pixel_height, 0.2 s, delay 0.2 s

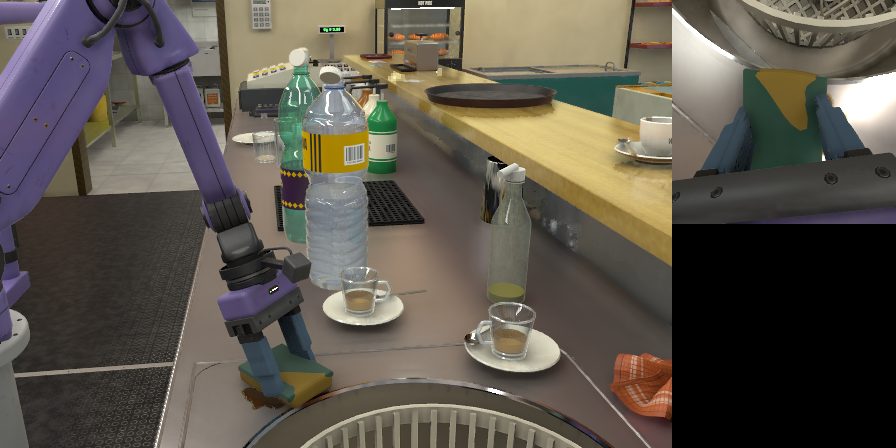R -65 427 689, 32 93 -19, -52 0 -86, 58. Camera 448, -1 32 95, 100 2 0

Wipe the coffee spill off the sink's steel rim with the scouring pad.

R257387020500500501499
